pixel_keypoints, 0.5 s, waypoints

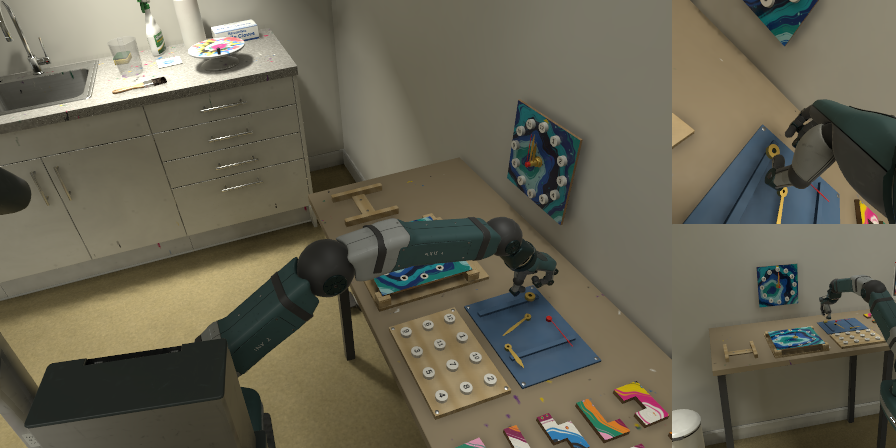R 437 149 1132, 8 79 61, 94 -27 21, 20, tips 16 22 106, 17 71 107, 6 44 73. Base. Camera 872, -9 -79 -61

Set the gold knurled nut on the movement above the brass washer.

R700552514686613514698607512t500500500i500500500m500500501 B500500500
